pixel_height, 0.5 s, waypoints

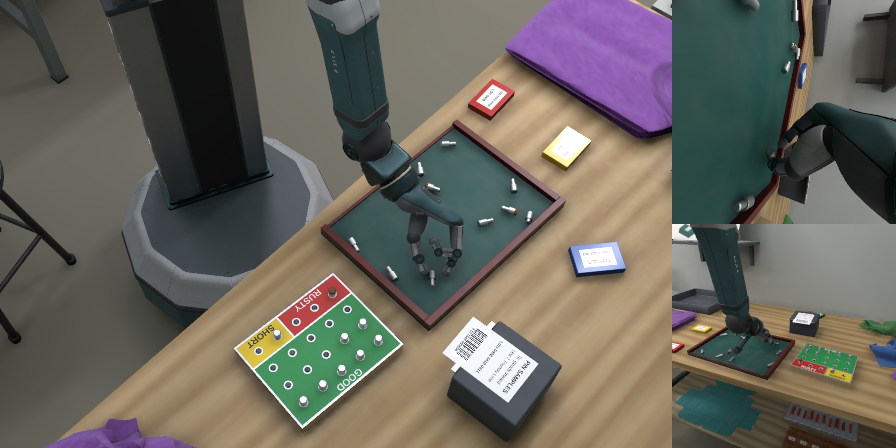R 145 1104 617, -2 69 -72, 100 0 -2, 9, tips 15 29 124, 15 64 125, 6 43 74. Camera 1133, -1 84 54, 100 1 0

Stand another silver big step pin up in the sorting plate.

R434268022500500500500t500500500i500500500m500501499
